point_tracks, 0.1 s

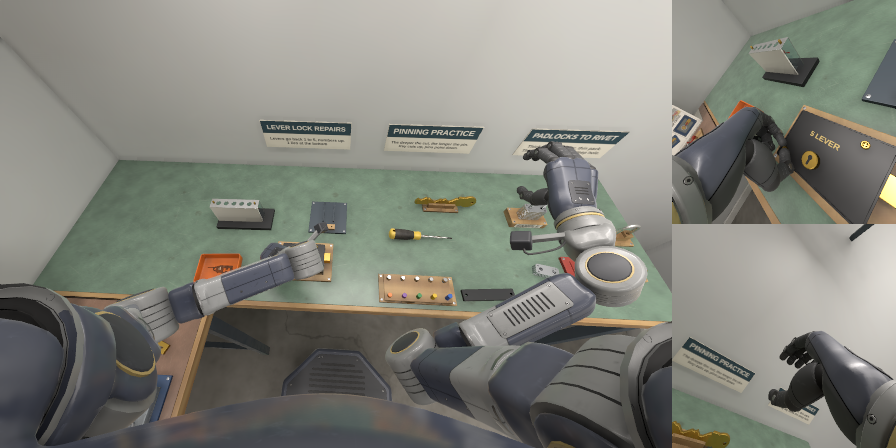R 382 -100 515, 8 -31 95, 7 -95 -31, 50, tips 15 14 124, 21 79 126, 4 79 125, -12 80 122, -28 82 109. L -152 120 754, 1 53 85, 84 46 -29, 0, tips 18 -36 106, 19 -56 108, 7 -44 70, -10 -40 62, -21 -40 56. Base. Head 3 58. Camera 739, 0 -53 -85
0: (574.3, 182.4, 0.401)
1: (521.3, 190.3, 0.526)
2: (531.9, 154.7, 0.504)
3: (0.015, 0.014, 0.124)
4: (0.021, 0.079, 0.126)
5: (0.004, 0.079, 0.125)
6: (-0.012, 0.080, 0.122)
7: (-0.028, 0.082, 0.109)
10: (274.4, 245.7, 0.652)
11: (285.5, 265.9, 0.751)
12: (280.2, 262.5, 0.757)
13: (0.018, -0.036, 0.106)
14: (0.019, -0.056, 0.108)
15: (0.007, -0.044, 0.070)
16: (-0.010, -0.040, 0.062)
17: (-0.021, -0.040, 0.056)
base: (0.000, 0.000, 0.000)
head: (0.054, 1.012)

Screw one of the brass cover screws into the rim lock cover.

0: (574.1, 182.4, 0.401)
1: (521.1, 190.3, 0.526)
2: (531.7, 154.7, 0.504)
4: (0.021, 0.080, 0.126)
7: (-0.027, 0.082, 0.109)
10: (274.4, 245.3, 0.653)
11: (284.3, 266.8, 0.750)
12: (281.5, 261.3, 0.759)
13: (0.018, -0.042, 0.103)
14: (0.020, -0.048, 0.104)
15: (0.007, -0.044, 0.067)
16: (-0.010, -0.040, 0.059)
17: (-0.021, -0.040, 0.054)
